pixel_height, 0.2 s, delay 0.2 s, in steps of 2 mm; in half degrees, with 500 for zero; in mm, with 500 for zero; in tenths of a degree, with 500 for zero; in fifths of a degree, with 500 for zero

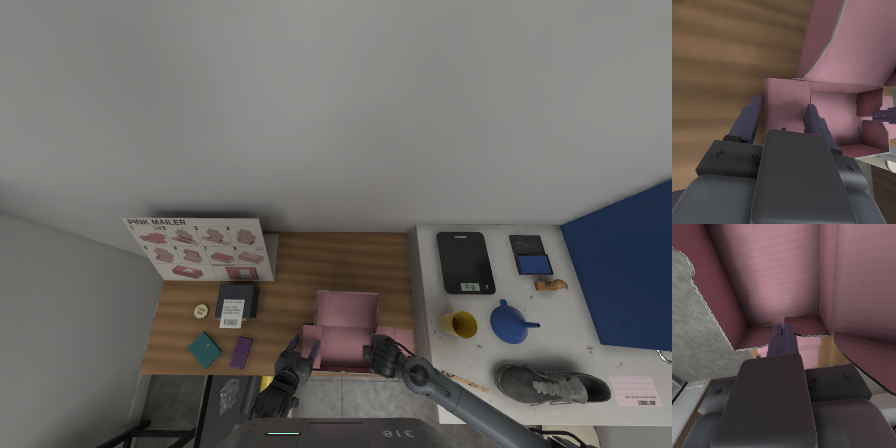R 125 886 -90, 1 100 1, 4 -1 100, 1. L -94 868 -73, 29 73 62, 96 -19 -22, 62. Base. Head 0 69. Camera 1749, 0 93 36, 100 0 0

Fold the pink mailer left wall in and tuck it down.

R373348427499500500506 L306342439500504495482 B500500500 E500500
